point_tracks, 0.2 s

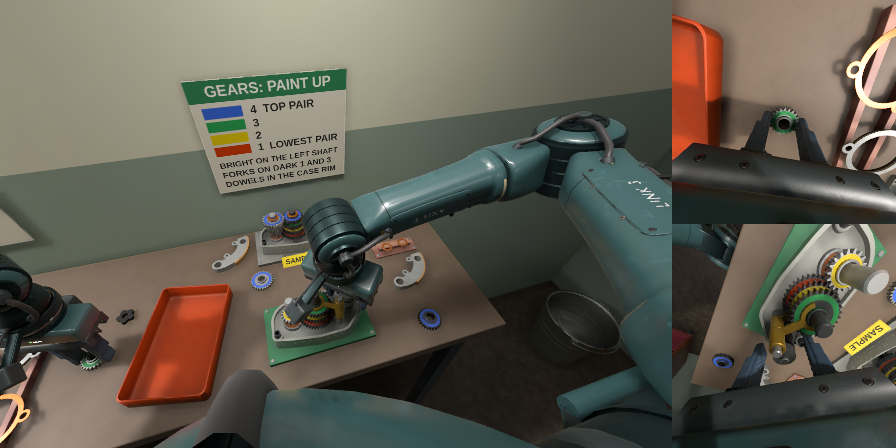R 20 126 492, 11 56 82, -89 -31 33, 51. L -408 220 469, 0 72 69, -99 7 -8, 35. Base. Camera 497, 0 -72 -69
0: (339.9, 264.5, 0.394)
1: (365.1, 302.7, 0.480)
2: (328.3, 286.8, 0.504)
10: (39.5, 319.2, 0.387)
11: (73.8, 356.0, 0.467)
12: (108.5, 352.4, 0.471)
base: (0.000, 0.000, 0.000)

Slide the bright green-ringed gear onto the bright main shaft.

0: (340.3, 256.4, 0.382)
1: (366.1, 297.2, 0.468)
2: (328.4, 281.0, 0.492)
10: (31.3, 312.4, 0.375)
11: (79.2, 350.4, 0.456)
12: (92.6, 348.5, 0.459)
